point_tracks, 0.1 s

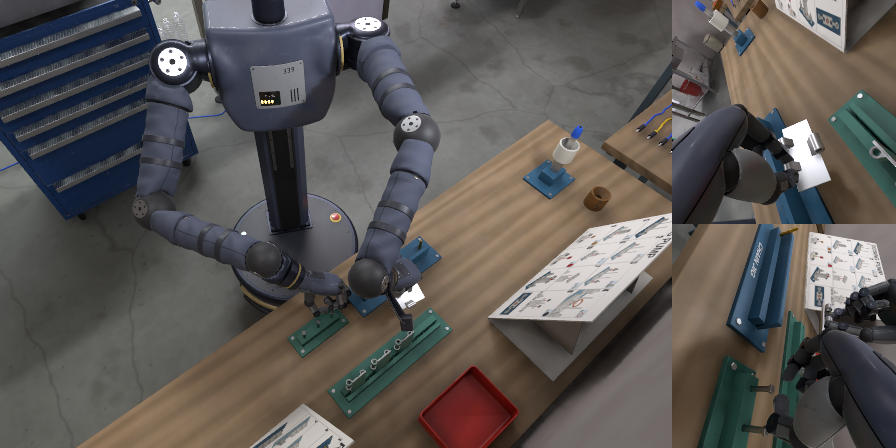R -6 202 1061, 25 87 42, 93 -34 15, 7, tips 18 31 106, 18 62 108, 6 44 74, -10 41 66, -22 39 60. L 139 153 1039, -7 47 88, -83 46 -32, 0, tips 15 -38 124, 16 -56 125, 7 -45 63, -10 -43 56, -22 -41 51. Camera 1051, 1 -57 -82
0: (318.3, 267.8, 1.010)
1: (326.8, 313.6, 1.059)
2: (337.8, 309.3, 1.063)
3: (0.018, 0.031, 0.106)
4: (0.018, 0.062, 0.108)
5: (0.006, 0.044, 0.074)
6: (-0.010, 0.041, 0.066)
7: (-0.022, 0.039, 0.060)
10: (408.3, 271.0, 0.933)
11: (393.3, 293.5, 1.036)
12: (400.3, 288.9, 1.042)
13: (0.015, -0.038, 0.124)
14: (0.016, -0.056, 0.125)
15: (0.007, -0.045, 0.063)
16: (-0.010, -0.043, 0.056)
17: (-0.022, -0.041, 0.051)

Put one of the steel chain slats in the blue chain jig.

0: (318.5, 267.7, 1.011)
1: (326.8, 313.5, 1.059)
2: (338.0, 309.1, 1.063)
5: (0.005, 0.044, 0.074)
10: (411.2, 269.3, 0.930)
11: (395.7, 288.3, 1.037)
12: (403.6, 284.7, 1.041)
13: (0.017, -0.052, 0.120)
14: (0.019, -0.042, 0.120)
15: (0.006, -0.045, 0.062)
17: (-0.021, -0.041, 0.052)
